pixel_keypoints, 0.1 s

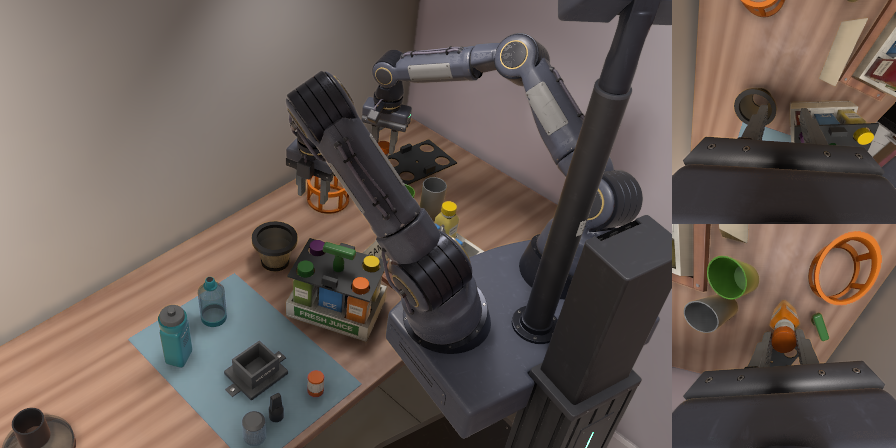R 119 -193 1926, -3 73 68, -94 -26 23, 33. L -51 -68 1722, -3 73 69, 88 35 -32, 46. Base. Camera 2092, 4 -73 -68

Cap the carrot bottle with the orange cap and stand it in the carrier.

R550330505554392505537386504 L477390500 B500500500
